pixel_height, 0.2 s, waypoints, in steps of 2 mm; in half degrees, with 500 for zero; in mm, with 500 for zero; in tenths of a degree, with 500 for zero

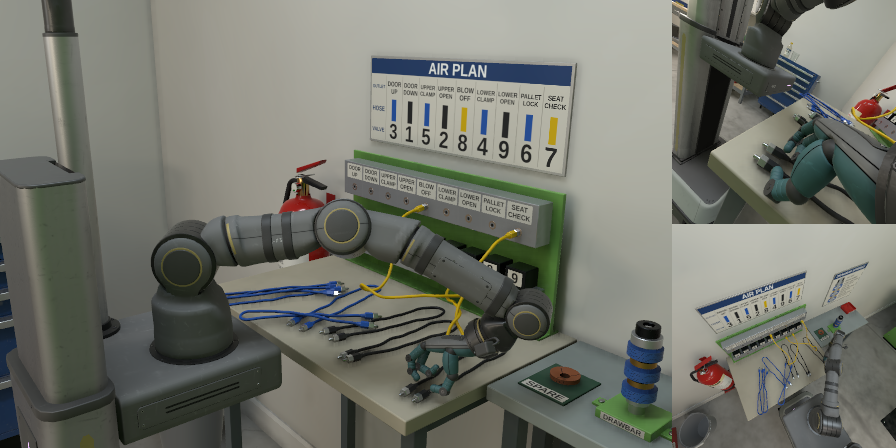R 144 559 954, -37 92 -13, -69 -18 70, 13, tips 14 21 91, 14 58 91, 5 37 62. Base. Camera 1426, 0 28 96, 100 0 0

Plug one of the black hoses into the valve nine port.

R423395427503502502501t500500500i499500500m500500501 B500500500
